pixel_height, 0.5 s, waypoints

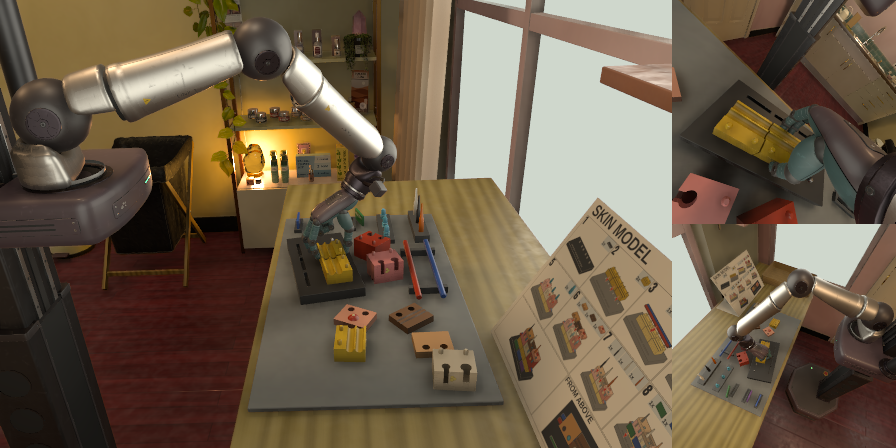R -33 558 1028, 0 100 -1, -98 -1 -19, 47, tips 15 15 124, 24 78 125, 7 78 125, -10 43 56, -22 42 51. Base. Camera 615, -2 43 90, 100 4 0

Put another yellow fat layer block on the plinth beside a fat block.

R330252051500501500485t501508499i500496499m500496499r500500499l501499501 B500500500
